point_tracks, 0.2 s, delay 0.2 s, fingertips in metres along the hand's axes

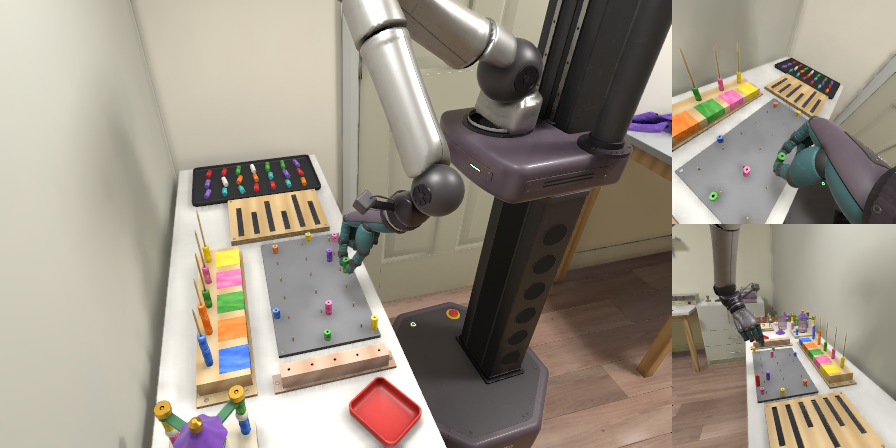R 21 71 788, -29 86 42, -48 -51 71, 0, tips 15 36 125, 16 58 126, 7 44 65, -10 41 58, -21 41 53. Base. Camera 611, -1 -81 -59
0: (367.5, 204.1, 0.737)
1: (349.2, 265.1, 0.780)
2: (343.6, 258.6, 0.795)
3 thumb: (0.015, 0.036, 0.125)
4 index: (0.016, 0.058, 0.126)
5 middle: (0.007, 0.044, 0.065)
6 ring: (-0.010, 0.041, 0.058)
7 little: (-0.021, 0.041, 0.053)
base: (0.000, 0.000, 0.000)

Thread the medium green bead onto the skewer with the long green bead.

0: (306.8, 187.0, 0.698)
1: (291.1, 252.2, 0.741)
2: (286.4, 245.8, 0.756)
3 thumb: (0.016, 0.046, 0.122)
4 index: (0.017, 0.048, 0.123)
5 middle: (0.006, 0.044, 0.065)
